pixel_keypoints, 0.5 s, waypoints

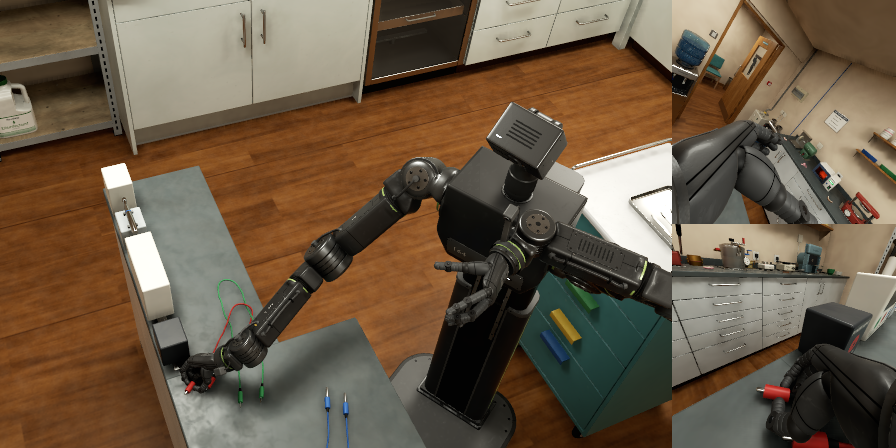R -358 400 1854, -40 87 30, -79 -49 36, 5, tips 15 24 91, 15 48 93, 5 36 63, -8 34 56, -18 33 50. L 184 109 1269, -99 15 1, -11 -75 65, 81, tips 13 10 103, 18 -89 104, 3 -90 105, -11 -90 102, -24 -88 86. Base. Camera 1670, 7 -66 -74

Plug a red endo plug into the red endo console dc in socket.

R371681501357744501352739500t503526483i506476480m500500496r500500496l501500497 L678579500602560500614632500 B500500500
